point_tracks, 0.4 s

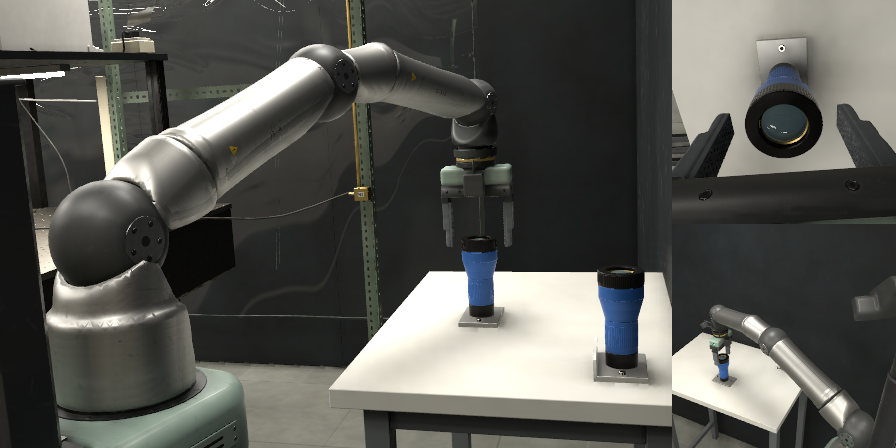R 237 24 1420, 7 98 17, 96 -2 -28, 84. Base. Camera 410, -7 -98 -16
0: (475.1, 165.7, 1.401)
1: (446.8, 238.1, 1.435)
2: (509.8, 237.3, 1.406)
base: (0.000, 0.000, 0.000)

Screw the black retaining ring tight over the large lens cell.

0: (474.7, 156.0, 1.398)
1: (446.4, 228.7, 1.433)
2: (509.5, 227.8, 1.403)
